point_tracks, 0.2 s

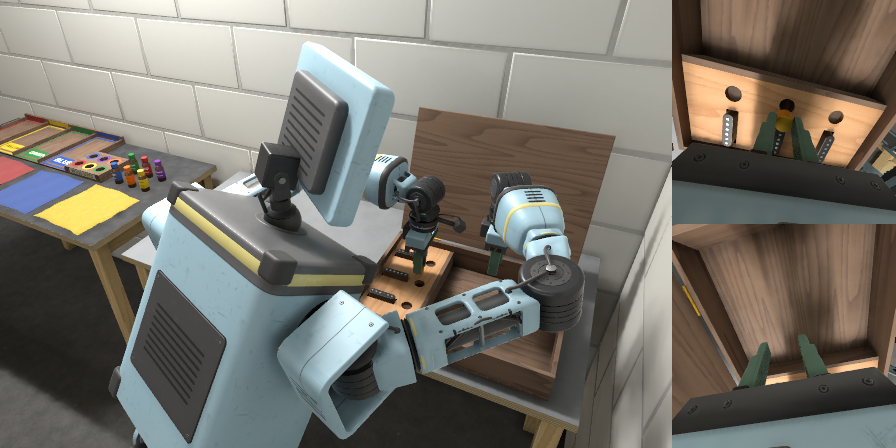R 377 95 1145, 3 82 57, -47 51 -72, 40. L 211 104 1217, 3 82 57, -46 52 -72, 22. Base. Camera 891, -3 -83 -56
0: (502.5, 221.3, 1.077)
1: (497.1, 255.9, 1.166)
2: (491.2, 270.4, 1.123)
10: (422.0, 225.1, 1.149)
11: (415.8, 269.1, 1.202)
12: (421.4, 259.4, 1.232)
base: (0.000, 0.000, 0.000)

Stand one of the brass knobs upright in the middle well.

0: (502.5, 221.2, 1.077)
1: (497.1, 255.8, 1.166)
2: (491.2, 270.4, 1.123)
10: (423.3, 228.4, 1.149)
11: (418.8, 269.6, 1.210)
12: (421.4, 265.0, 1.224)
